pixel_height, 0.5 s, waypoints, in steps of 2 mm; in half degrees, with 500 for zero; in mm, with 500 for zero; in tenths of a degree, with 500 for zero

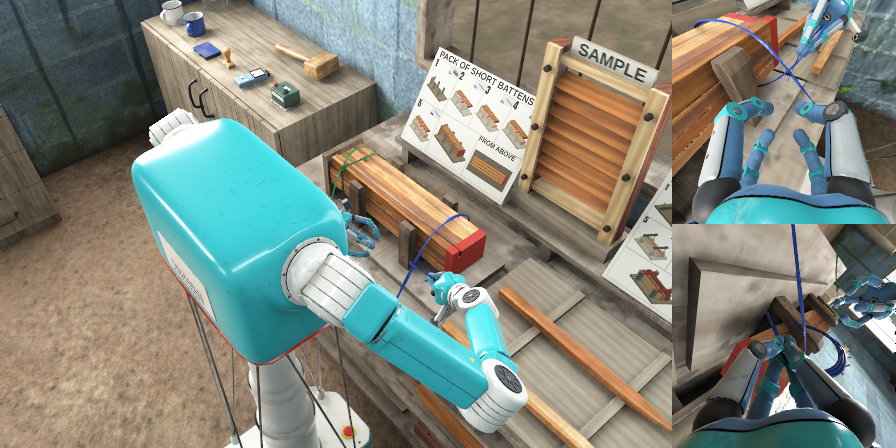R 170 1165 946, -33 50 80, -14 -86 48, 0, tips 0 -5 125, 5 0 127, 0 6 128, -5 0 127. L 21 1152 1059, 83 42 -37, -2 -64 -77, 36, tips 0 25 123, 24 0 123, 0 -25 123, -25 0 123. Base. Camera 2093, -4 71 70, 100 6 0

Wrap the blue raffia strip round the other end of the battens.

R421274457522495530500t500517490i470500483m500469482r530500483 L370243471500500500501t500500499i500500500m500500500r500500500
